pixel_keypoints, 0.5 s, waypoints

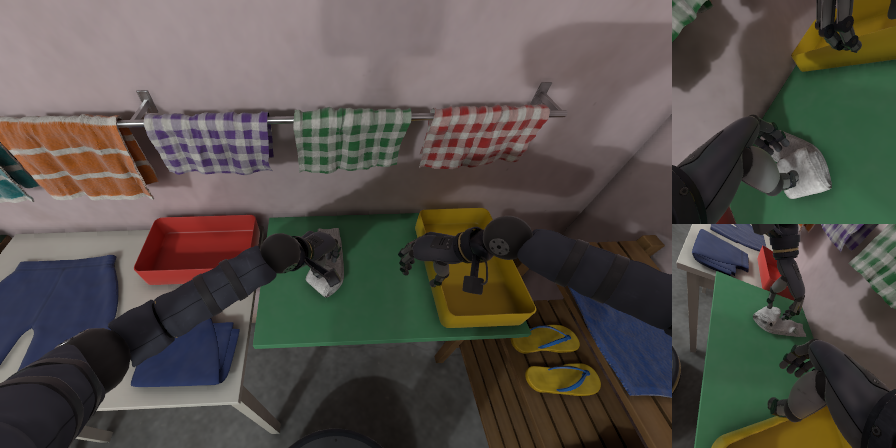R 189 116 687, 0 65 76, -84 -41 34, 47, tips 15 16 125, 21 78 125, 4 78 125, -12 78 122, -28 81 109. L -25 103 761, 4 59 80, -54 69 -48, 38, tips 15 -20 125, 21 -74 126, 4 -74 126, -13 -74 122, -28 -76 110. Base. Head 0 50. Camera 1534, 0 -64 -77

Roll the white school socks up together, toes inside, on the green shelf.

R596528500597586500569565501t500500500i500500500m500501500r500501500l500500500 L476543483475595487491566486t500501500i500501500m500501500r500501500l500501500 B500500500 E501500
